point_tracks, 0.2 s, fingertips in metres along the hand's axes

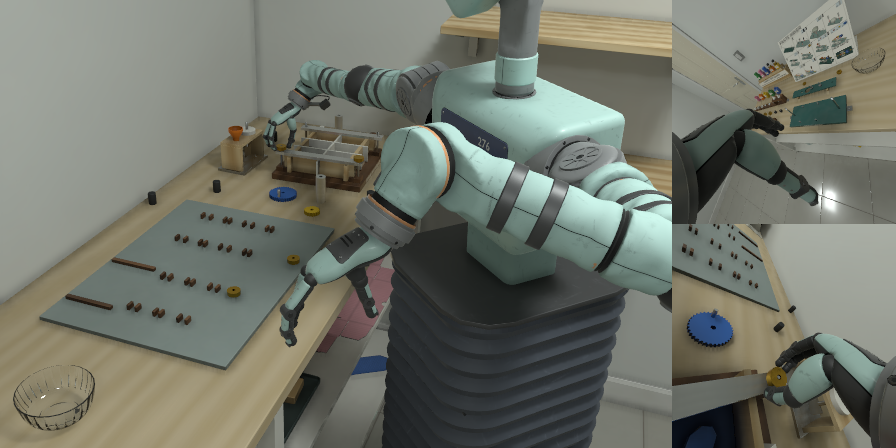R -147 -212 1934, -5 90 43, -91 14 -39, 30, tips 13 18 104, 20 60 105, 6 61 105. L -6 105 784, -2 88 48, 91 -19 37, 81, tips 13 10 103, 18 -89 104, 3 -90 105. Base. Camera 828, 2 -88 -48
0: (280.9, 100.9, 1.882)
1: (288.9, 143.5, 1.943)
2: (271.6, 145.3, 1.924)
3 thumb: (0.013, 0.018, 0.104)
4 index: (0.020, 0.060, 0.105)
5 middle: (0.006, 0.061, 0.105)
10: (331.4, 223.0, 0.726)
11: (370.9, 308.8, 0.803)
12: (286.9, 330.8, 0.765)
13 thumb: (0.013, 0.010, 0.103)
14 index: (0.018, -0.089, 0.104)
15 middle: (0.003, -0.090, 0.105)
base: (0.000, 0.000, 0.000)

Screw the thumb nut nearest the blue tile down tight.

0: (280.7, 100.9, 1.882)
1: (289.1, 143.4, 1.944)
2: (271.6, 145.3, 1.925)
5 middle: (0.005, 0.061, 0.105)
10: (332.4, 222.3, 0.726)
11: (371.6, 308.3, 0.803)
12: (287.6, 330.1, 0.765)
